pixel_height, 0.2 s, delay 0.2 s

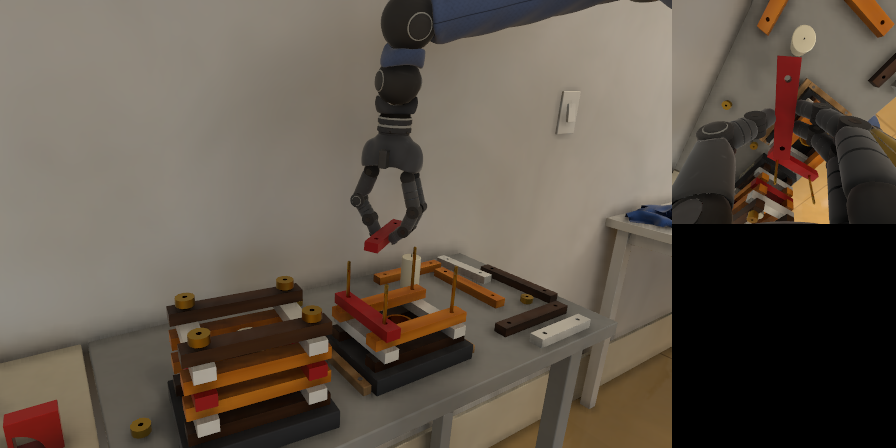R 100 276 838, -2 100 1, 90 3 -44, 20, tips 0 -21 176, 15 22 178, -15 22 178. Base. Camera 456, 1 31 95, 100 -2 0

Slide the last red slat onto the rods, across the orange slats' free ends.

R420224202500434499485t500519493i500485494m500484494
